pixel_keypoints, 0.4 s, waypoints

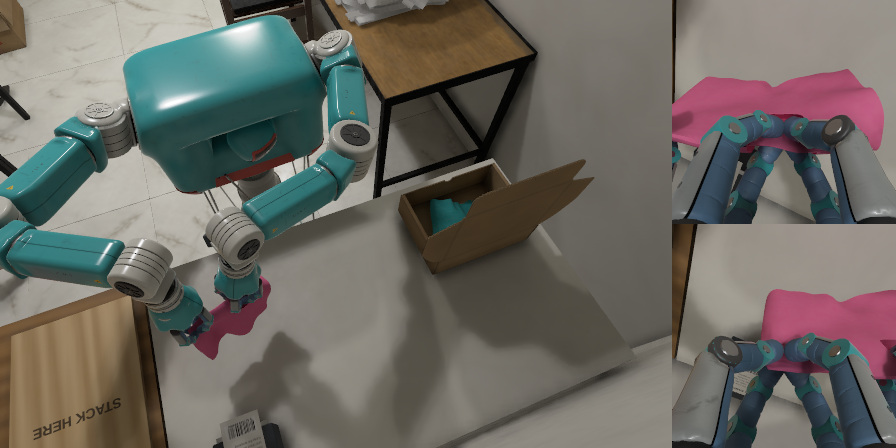R -262 196 749, 9 62 78, 99 -9 -4, 5, tips 0 -10 121, 10 0 121, 0 9 121, -9 0 121. L -189 148 793, -15 61 78, 4 -78 62, 3, tips 0 8 122, 9 0 121, 0 -8 121, -8 0 122. Base. Camera 944, -3 -48 -88

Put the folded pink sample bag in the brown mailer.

R329611509356648516366647514t500511493i481500488m500481488r518500488 L396559494407596499404608505t500491495i487500492m500515491r514500492 B500500500
